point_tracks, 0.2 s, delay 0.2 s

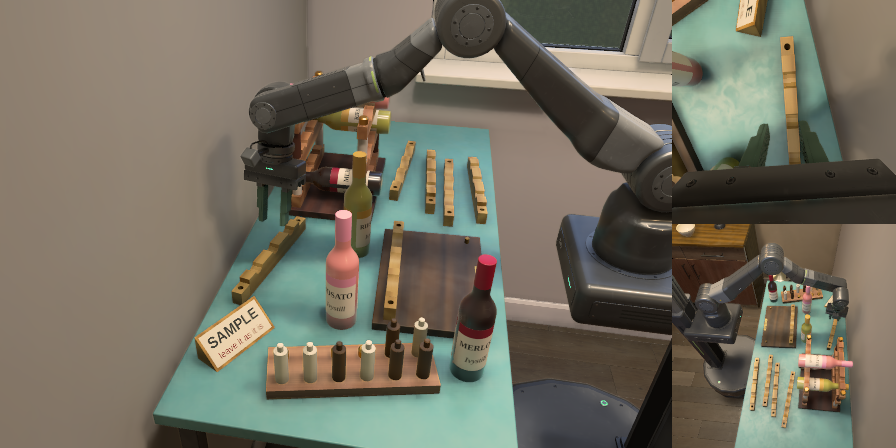R -124 -14 1166, -7 92 39, -93 -21 31, 36. Base. Camera 757, 1 -83 -55
0: (274.6, 157.7, 1.119)
1: (285.2, 218.6, 1.157)
2: (260.1, 213.0, 1.174)
base: (0.000, 0.000, 0.000)

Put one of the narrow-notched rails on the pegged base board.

0: (271.3, 167.3, 1.140)
1: (281.2, 226.8, 1.179)
2: (256.7, 220.8, 1.196)
